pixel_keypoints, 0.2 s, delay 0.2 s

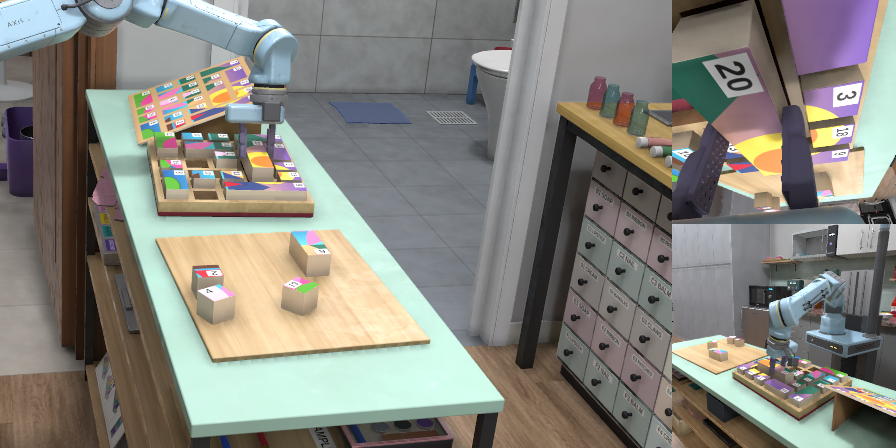R -129 -135 2086, -4 99 15, 97 1 23, 39. Base. Camera 763, 10 -92 -39

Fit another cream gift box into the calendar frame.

R433300502416396502444397501 B500500500
